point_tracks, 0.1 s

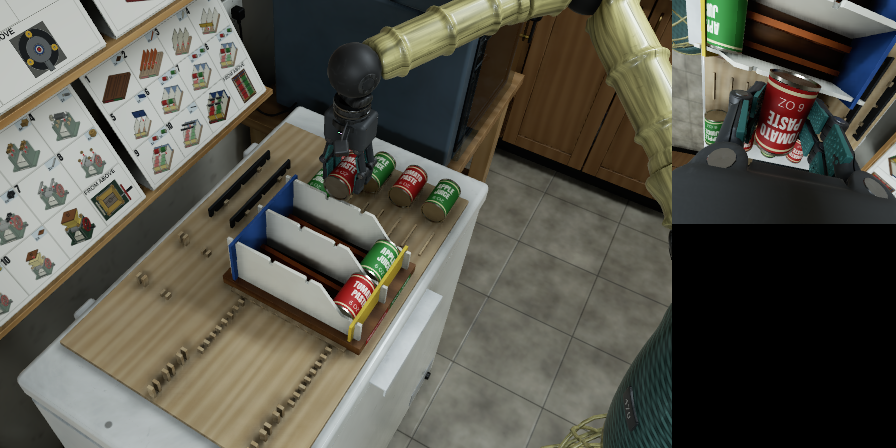R 21 -96 1217, -4 65 76, -86 -41 31, 53. Camera 1884, 4 -66 -75
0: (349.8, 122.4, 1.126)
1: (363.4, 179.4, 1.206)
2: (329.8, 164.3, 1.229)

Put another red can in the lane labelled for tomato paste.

0: (341.4, 140.2, 1.093)
1: (353.6, 196.7, 1.173)
2: (323.6, 183.0, 1.193)
